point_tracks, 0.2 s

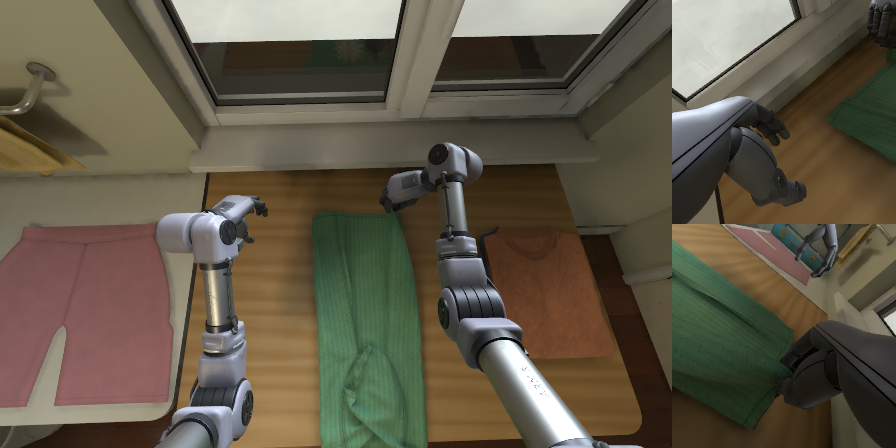R 165 -44 829, -6 36 93, -100 0 -6, 0, tips 17 47 120, 21 58 125, 5 57 125, -11 52 122, -29 54 109. L -203 4 749, 16 40 90, -26 90 -35, 59, tips 15 -10 124, 24 -84 126, 5 -84 125, -14 -84 122, -36 -84 110. Base. Camera 847, 0 -36 -93
0: (405.4, 186.9, 0.717)
1: (397.0, 207.2, 0.829)
2: (390.0, 207.2, 0.828)
3: (0.017, 0.047, 0.120)
4: (0.021, 0.058, 0.125)
5: (0.005, 0.057, 0.125)
6: (-0.011, 0.052, 0.122)
7: (-0.029, 0.054, 0.109)
10: (232.7, 202.6, 0.640)
11: (249.4, 238.7, 0.735)
12: (260.6, 210.7, 0.763)
13: (0.015, -0.010, 0.124)
14: (0.024, -0.084, 0.126)
15: (0.005, -0.084, 0.125)
16: (-0.014, -0.084, 0.122)
17: (-0.036, -0.084, 0.110)
base: (0.000, 0.000, 0.000)

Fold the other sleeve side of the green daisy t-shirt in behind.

0: (395.9, 189.2, 0.728)
1: (389.5, 208.6, 0.840)
2: (382.6, 208.6, 0.839)
3: (0.020, 0.069, 0.108)
4: (0.019, 0.040, 0.118)
5: (0.005, 0.049, 0.121)
7: (-0.030, 0.054, 0.109)
10: (232.6, 202.5, 0.640)
11: (249.3, 238.7, 0.735)
12: (260.5, 210.6, 0.763)
13: (0.015, -0.009, 0.124)
14: (0.024, -0.083, 0.126)
